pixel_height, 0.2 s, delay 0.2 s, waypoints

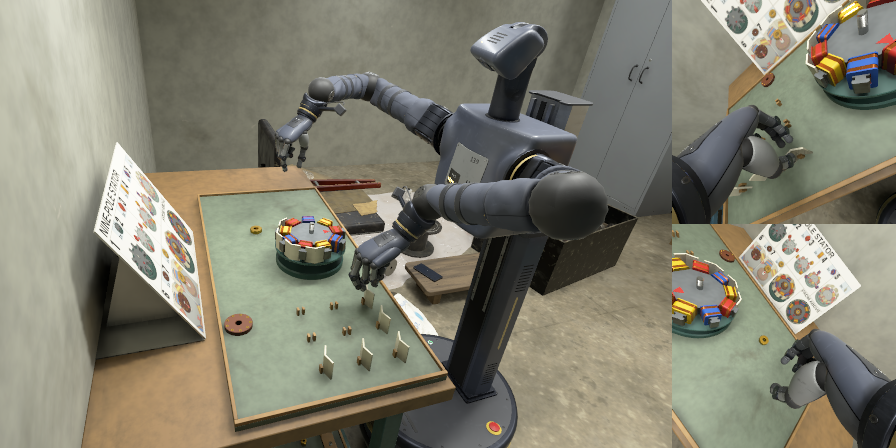R -84 453 1139, 0 100 -1, -73 0 -68, 20, tips 15 22 124, 15 72 126, 6 44 74, -10 40 66, -21 39 59. L 120 558 756, 0 100 -1, 94 0 33, 14, tips 15 -32 124, 24 -61 125, 7 -62 125, -10 -41 66, -21 -39 60. Base. Camera 628, 4 48 87, 100 -9 0

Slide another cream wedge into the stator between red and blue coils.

R291165175500500500499t501500500i500500500m500500500r500500500l501500500 L366288053500500500486t500493500i500507500m500509500r500500500l500499500 B500500500
